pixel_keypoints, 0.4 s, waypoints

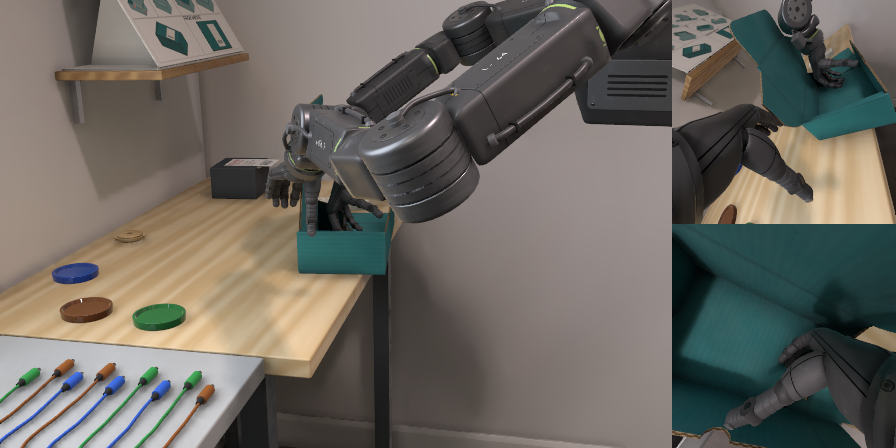R 47 16 1447, 57 82 -8, -70 53 48, 71, tips 39 -23 95, 18 62 104, 7 60 100, -8 60 104, -23 57 91. L -54 -13 1196, -6 88 46, 36 45 -82, 81, tips 13 10 103, 18 -89 104, 4 -89 105, -10 -90 102, -23 -88 86. Base. Camera 1221, -3 -96 -28

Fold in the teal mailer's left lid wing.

R488441502545495500507540502t501499500i501517500m501505501r500503501l500500500 L488381501495511505474468501t500500500i500500500m500500500r500500500l500500500
